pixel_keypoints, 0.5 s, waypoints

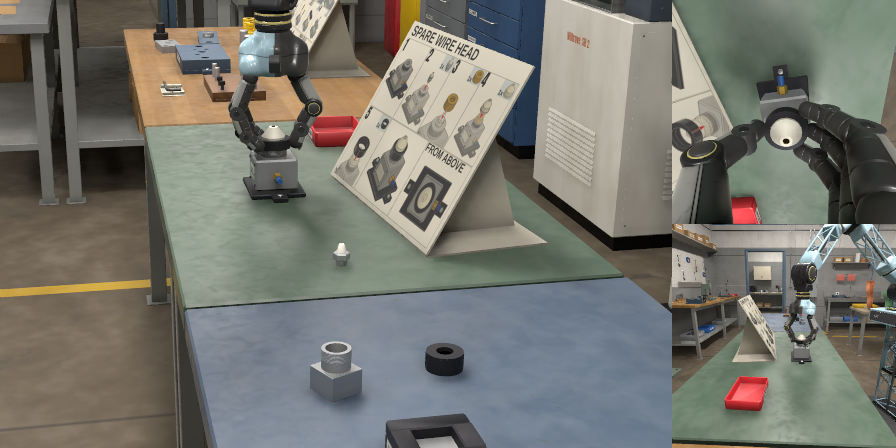R -101 -146 1853, 0 95 33, -100 0 -2, 50, tips 0 -35 176, 30 26 176, 0 38 179, -30 25 176. Camera 1436, 1 -95 -32

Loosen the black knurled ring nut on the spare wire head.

R436261500447363511424372490t500513497i500498499m500484497r500500500
